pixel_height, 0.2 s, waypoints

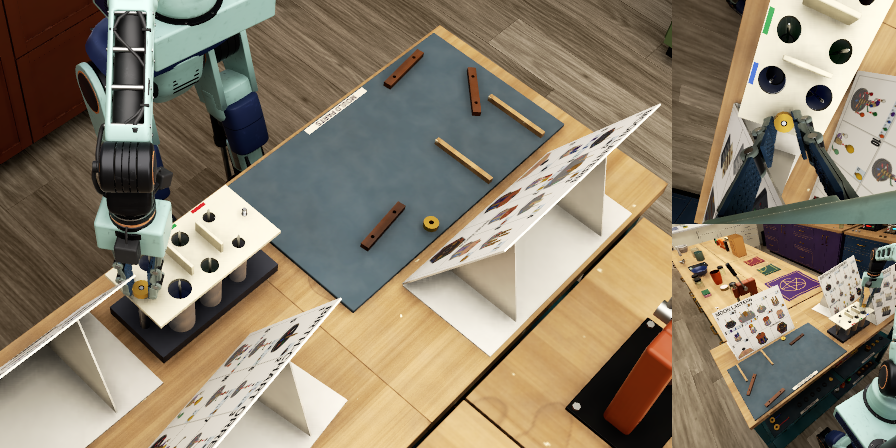R -171 1397 879, 0 100 0, 99 0 -13, 25. Base. Camera 1539, 7 81 58, 100 -9 0

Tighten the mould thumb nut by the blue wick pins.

R140282143500524500495 B500500500
